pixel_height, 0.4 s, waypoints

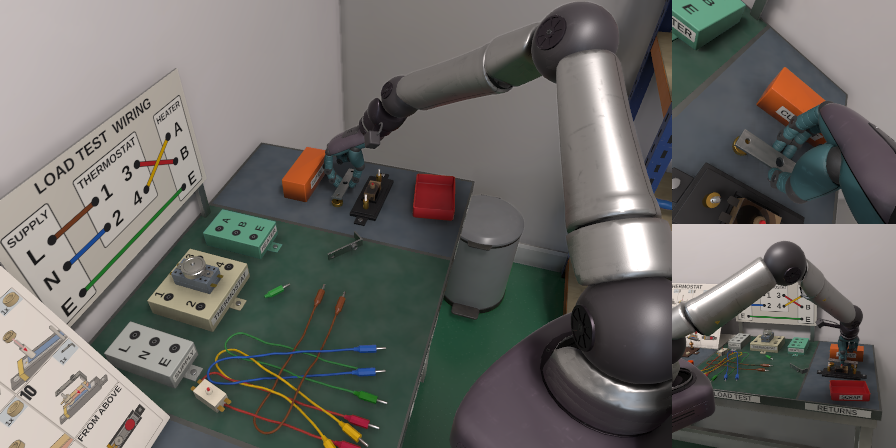R -8 662 869, 0 100 -2, -94 1 33, 17, tips 15 31 124, 23 63 125, 6 62 125, -10 43 56, -22 41 51. Camera 696, -3 67 74, 100 4 0

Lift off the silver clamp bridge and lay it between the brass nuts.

R343184022500500500485t501515496i499493498m500492497r500500500l500500500
